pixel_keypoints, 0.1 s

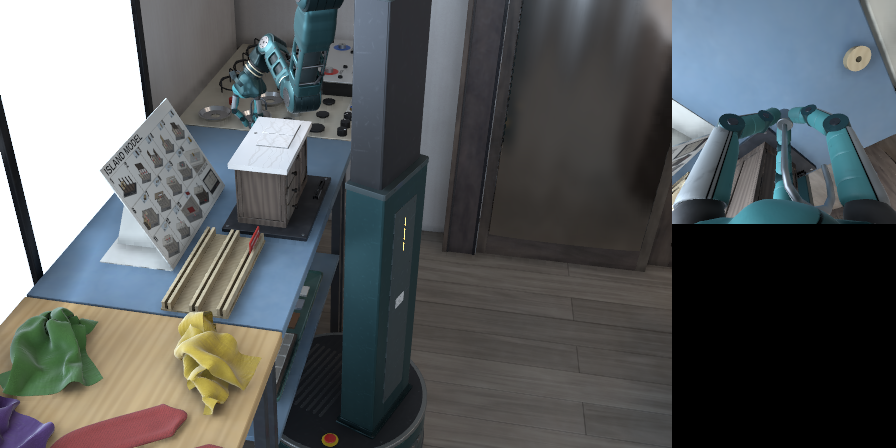R -256 -309 2320, -1 84 54, 99 -6 12, 12, tips 0 -13 152, 13 7 151, -13 8 152. Base. Camera 1120, 1 -84 -54

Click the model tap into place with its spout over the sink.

R414290499408347499424345500t499528481i467482473m535479470 B455501465
